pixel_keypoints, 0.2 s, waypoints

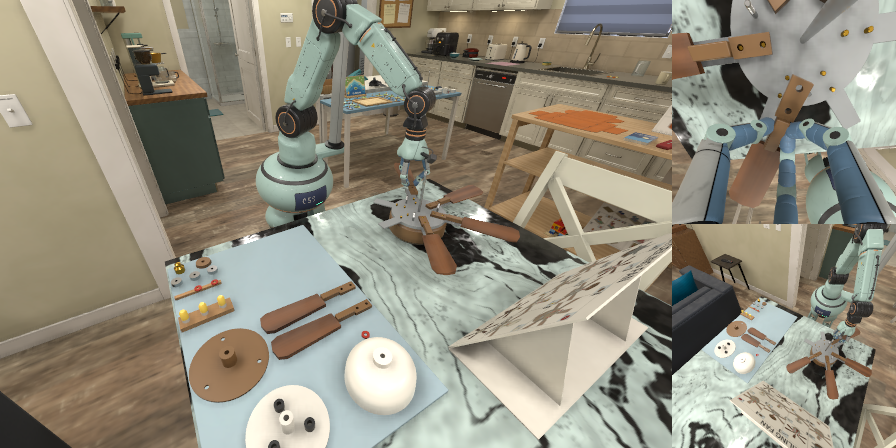R 239 -138 991, 1 82 57, -99 -6 10, 8, tips 0 -20 145, 9 5 142, -1 6 144. Base. Camera 574, 0 -82 -57

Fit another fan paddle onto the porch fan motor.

R576386502577439502564438503t500528484i474485477m528479470 B500500500
